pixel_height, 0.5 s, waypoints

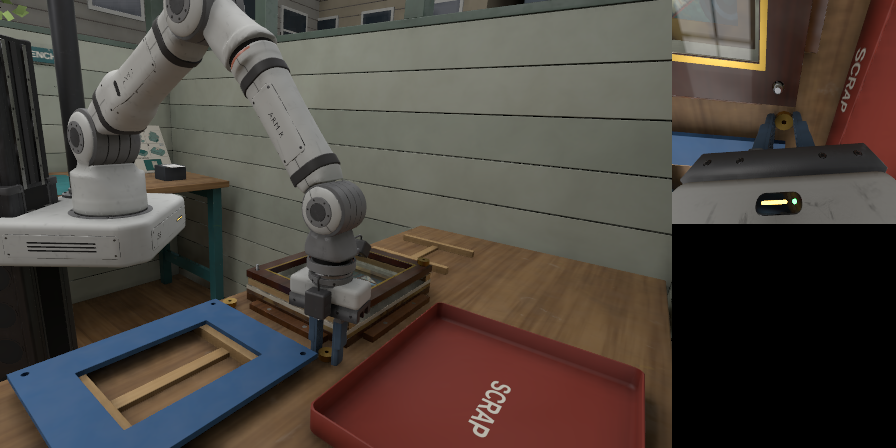R 4 338 513, 0 100 0, 88 0 -47, 25. Base. Camera 351, 1 26 97, 100 -5 0

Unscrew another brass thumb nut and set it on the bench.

R326351013500500500511 B500500500
